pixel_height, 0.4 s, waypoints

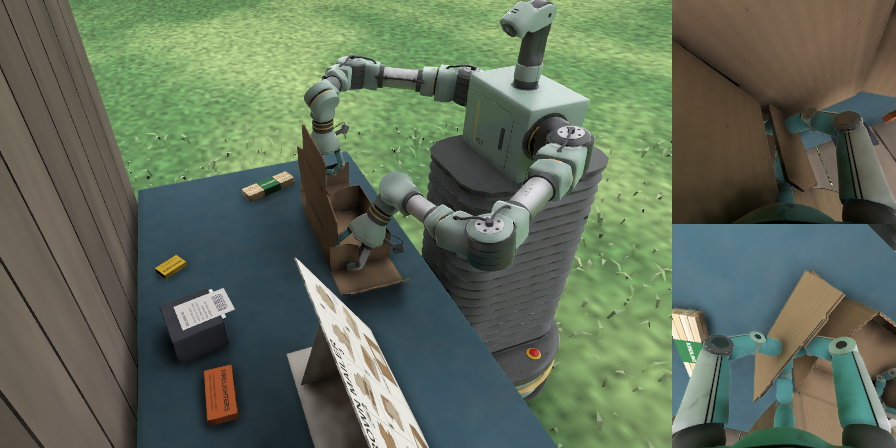R -57 758 1235, -1 100 1, 30 1 -95, 1, tips 0 -11 131, 6 4 131, -5 4 131. L -6 840 931, -54 82 -16, 29 0 -96, 1, tips 0 10 131, 5 -5 130, -6 -6 130. Base. Camera 853, -2 61 79, 100 3 0

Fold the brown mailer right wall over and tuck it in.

R328175113513500504507t500516487i481488480m519488479 L344267000499499501508t500483488i481513479m520513480 B500500500
